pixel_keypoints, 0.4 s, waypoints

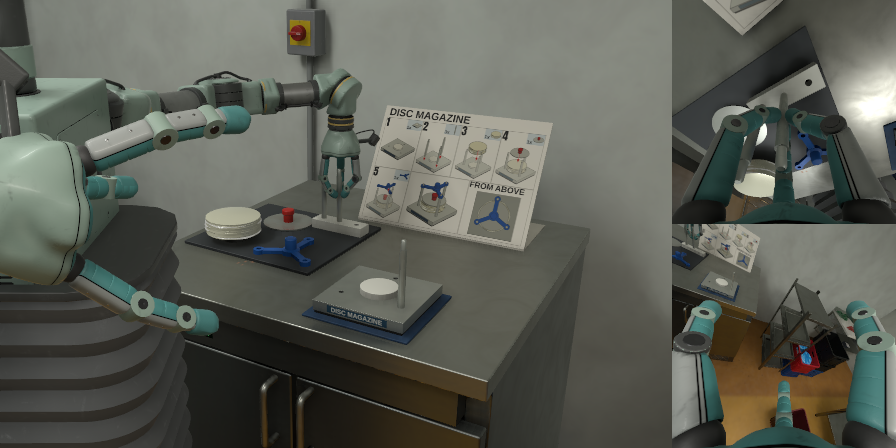R -112 -10 504, 67 0 74, 72 24 -65, 142, tips 0 -82 147, 71 41 147, -71 41 147. L 9 -76 1638, -1 94 35, 85 19 -49, 7, tips 0 10 146, 11 -6 146, -11 -7 146. Base. Camera 1496, 1 -94 -34

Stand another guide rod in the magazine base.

R177473500287444500416520500 L504376499507452500499450498t500489494i486508491m514508492 B500500500
